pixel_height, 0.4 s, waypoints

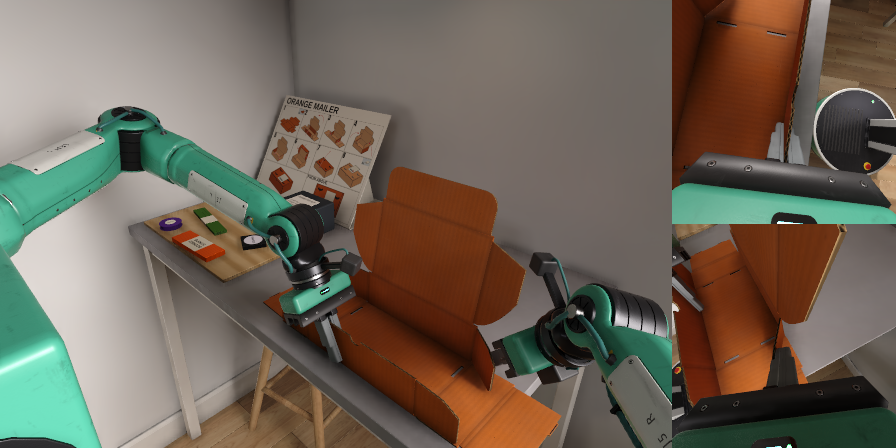R 226 466 508, -27 75 60, 91 0 41, 0. L -9 507 570, 30 91 -30, -73 2 -68, 3. Base. Camera 525, -1 44 90, 100 2 0

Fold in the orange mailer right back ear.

R459344064499524500500 L336356007499500501498 B500500500
